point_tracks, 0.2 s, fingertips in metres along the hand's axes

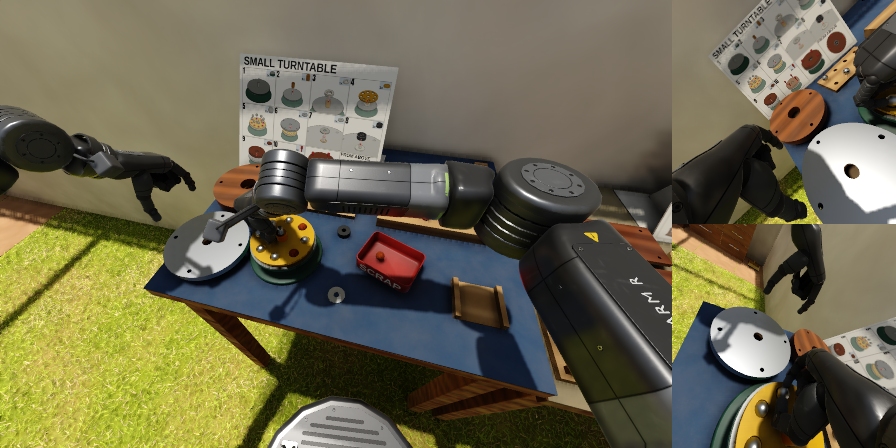R -158 21 519, -1 63 78, -73 -54 42, 6, tips 18 31 107, 18 60 109, 6 45 62, -10 43 56, -22 42 51. L -345 -51 527, 2 65 76, -39 70 -60, 56, tips 15 2 125, 15 -95 125, 7 -43 75, -10 -41 66, -21 -39 60. Base. Head 6 40. Camera 465, -1 -65 -76
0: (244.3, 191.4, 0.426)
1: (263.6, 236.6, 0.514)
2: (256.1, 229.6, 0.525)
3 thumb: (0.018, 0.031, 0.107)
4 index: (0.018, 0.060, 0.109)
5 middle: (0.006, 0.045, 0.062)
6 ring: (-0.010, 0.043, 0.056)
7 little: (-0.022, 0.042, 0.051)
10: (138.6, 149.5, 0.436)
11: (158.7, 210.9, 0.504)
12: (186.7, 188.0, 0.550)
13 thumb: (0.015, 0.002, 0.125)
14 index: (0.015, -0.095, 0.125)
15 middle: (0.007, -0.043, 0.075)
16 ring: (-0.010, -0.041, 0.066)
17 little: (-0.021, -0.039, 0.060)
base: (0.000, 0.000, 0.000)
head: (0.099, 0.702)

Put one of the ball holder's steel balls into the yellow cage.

0: (245.1, 193.0, 0.429)
1: (263.2, 236.8, 0.518)
2: (257.6, 231.5, 0.526)
3 thumb: (0.018, 0.036, 0.104)
4 index: (0.019, 0.053, 0.106)
5 middle: (0.007, 0.044, 0.063)
6 ring: (-0.011, 0.043, 0.055)
7 little: (-0.021, 0.041, 0.051)
10: (138.7, 149.5, 0.436)
11: (158.7, 211.0, 0.504)
12: (186.7, 188.0, 0.550)
14 index: (0.015, -0.096, 0.126)
